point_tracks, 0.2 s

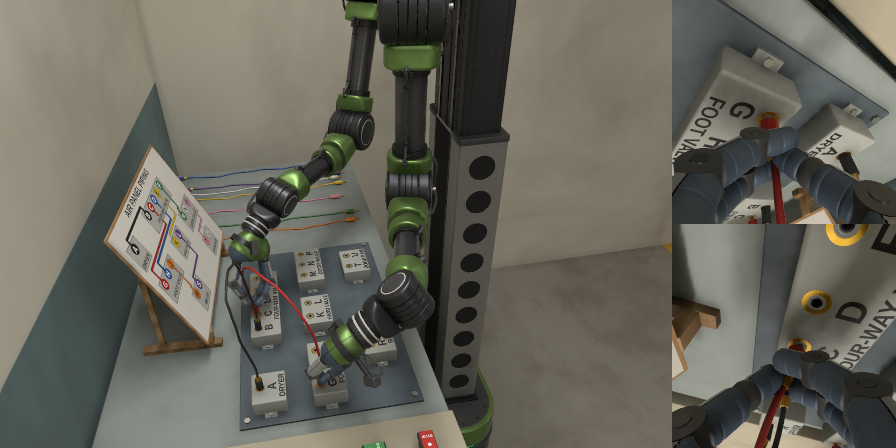R -185 168 1136, 5 100 3, 91 -6 42, 0, tips 0 -10 145, 12 2 146, -12 10 147. L -30 277 948, -41 63 66, -74 19 -64, 0, tips 0 2 142, 12 1 143, -12 -7 146. Base. Camera 822, -6 -84 -54
0: (248.4, 244.7, 1.132)
1: (247.0, 299.2, 1.131)
2: (255.8, 298.1, 1.140)
3: (0.000, -0.010, 0.145)
4: (0.012, 0.002, 0.146)
5: (-0.012, 0.010, 0.147)
10: (346.7, 342.2, 0.869)
11: (314.8, 374.9, 0.942)
12: (323.1, 370.8, 0.955)
13: (0.000, 0.002, 0.142)
14: (0.012, 0.001, 0.143)
15: (-0.012, -0.007, 0.146)
base: (0.000, 0.000, 0.000)

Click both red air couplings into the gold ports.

0: (248.2, 249.9, 1.138)
1: (246.8, 304.1, 1.139)
2: (255.5, 302.9, 1.148)
3: (0.000, 0.021, 0.126)
4: (0.012, -0.018, 0.133)
5: (-0.012, -0.016, 0.133)
10: (346.7, 349.0, 0.874)
11: (315.4, 381.5, 0.946)
12: (323.6, 377.3, 0.959)
13: (0.000, -0.023, 0.125)
14: (0.012, 0.018, 0.132)
15: (-0.012, 0.019, 0.132)
base: (0.000, 0.000, 0.001)
